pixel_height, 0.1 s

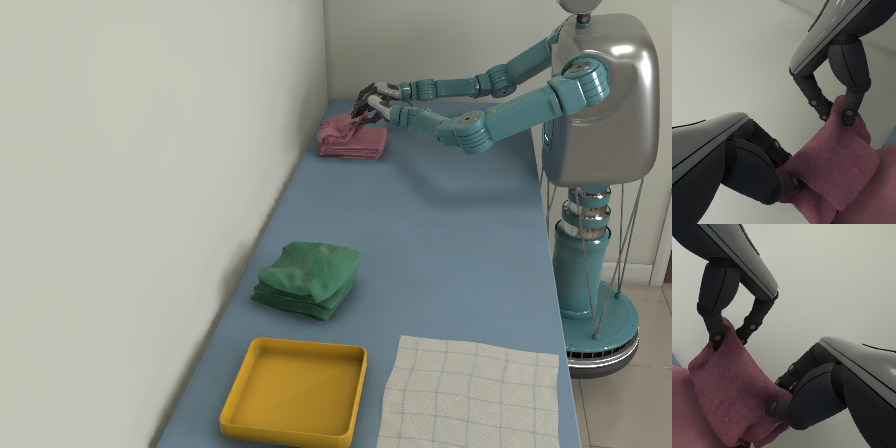R 51 841 2141, -80 60 -3, -58 -79 -20, 3, tips 15 33 125, 21 51 126, 1 51 127. L 34 841 2046, -74 60 31, 47 79 -40, 3, tips 16 -33 125, 22 -51 126, 5 -51 126. Base. Camera 966, -2 52 86, 100 4 0

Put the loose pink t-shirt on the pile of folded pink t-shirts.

R364110114500500499497t505537482i497473486m504487492 L360121114500500500497t503462482i495527486m499514492
